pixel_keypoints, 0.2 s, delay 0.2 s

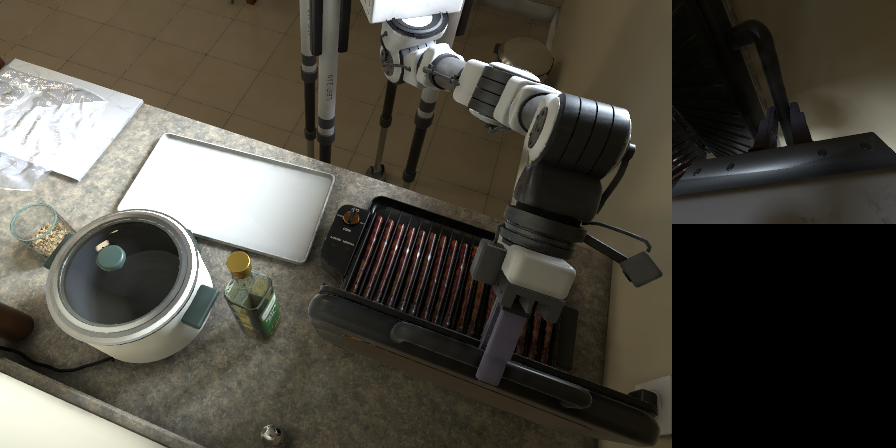R 148 135 439, -28 94 20, -21 14 -97, 18. Base. Camera 1756, 3 -49 -87

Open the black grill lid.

R698536500650690514656725483 B500500500
